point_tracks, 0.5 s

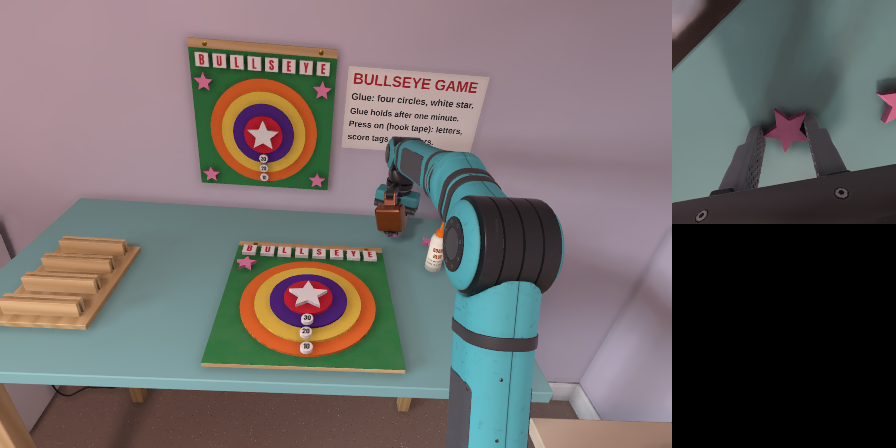R 156 17 1131, -7 85 52, 91 26 -31, 39. Camera 600, 8 -85 -52
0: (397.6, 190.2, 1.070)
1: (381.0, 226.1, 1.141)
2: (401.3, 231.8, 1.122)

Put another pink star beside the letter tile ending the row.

0: (397.6, 190.1, 1.069)
1: (382.9, 226.5, 1.139)
2: (399.2, 231.1, 1.124)
